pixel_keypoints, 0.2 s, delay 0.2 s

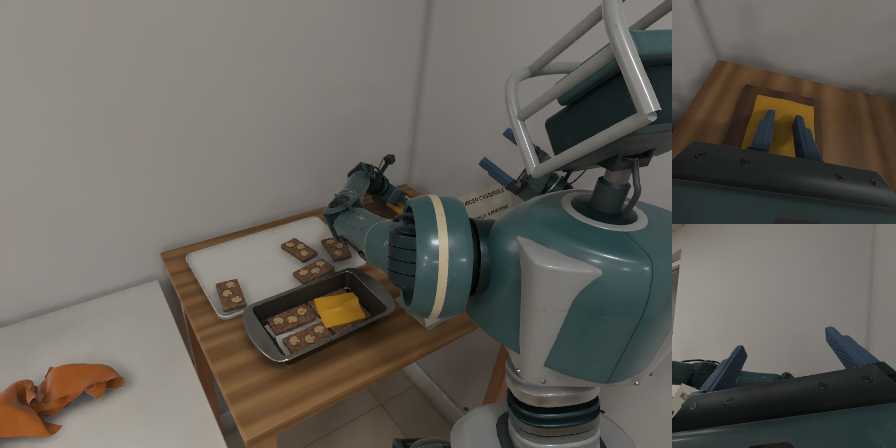R 351 -163 944, -76 -64 13, 61 -62 49, 110. L 212 -71 1345, 68 29 67, 51 47 -72, 26. Base. Camera 678, 2 -85 -53

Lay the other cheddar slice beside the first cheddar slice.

R705438502647411502672363502 L544449504571473507564465502 B500500500
